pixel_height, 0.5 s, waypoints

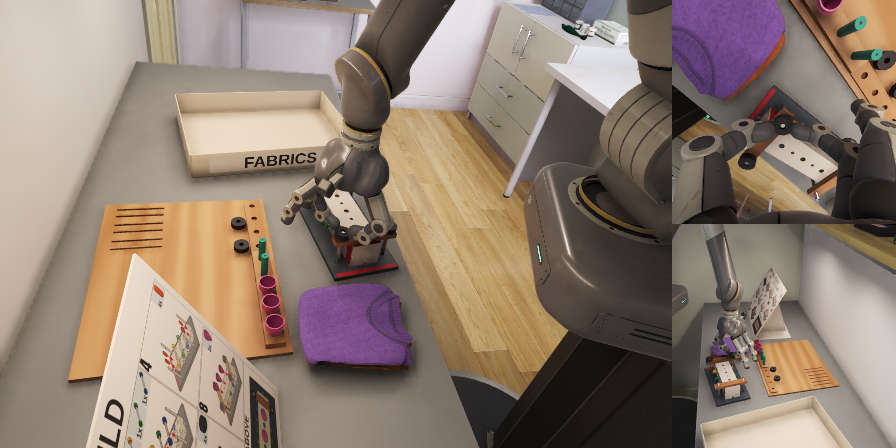R 80 503 609, 0 100 0, -84 0 54, 18, tips 0 -23 158, 30 96 176, 0 18 161, -30 98 175. Camera 588, 9 62 78, 99 -14 0

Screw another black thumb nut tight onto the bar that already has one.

R343229085501619500486t500508496i500500500m500486493r500500500
